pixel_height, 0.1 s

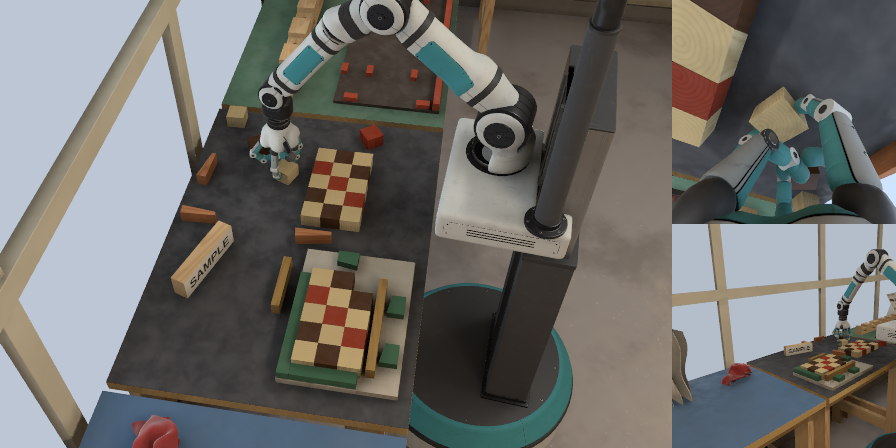R -154 1428 1447, 0 100 -1, -84 0 55, 39, tips 0 28 100, 31 -9 151, 16 22 109, -16 22 109, -31 -9 150. Base. Camera 1467, -1 76 66, 100 1 0

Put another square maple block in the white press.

R281156072500499500499t500500500i491501498m500500500r500500500l509501497
